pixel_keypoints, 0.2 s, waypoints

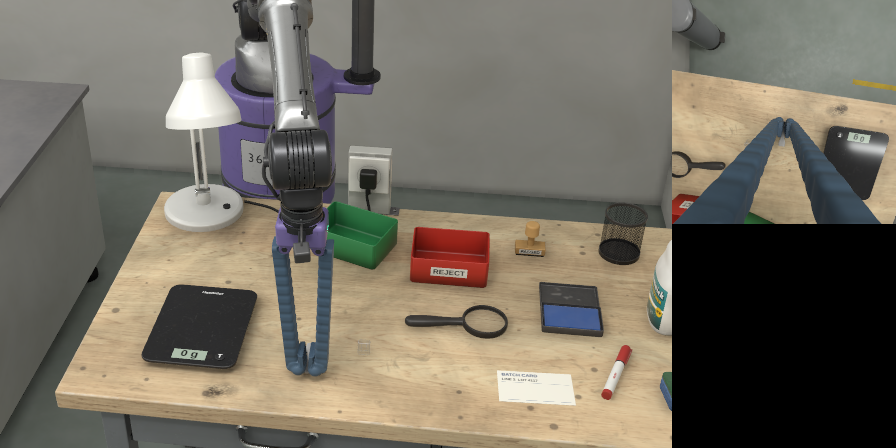R -49 230 1698, 1 79 61, -99 -5 8, 3. Camera 2074, 0 -83 -56

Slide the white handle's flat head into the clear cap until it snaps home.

R490602493494689487484688487
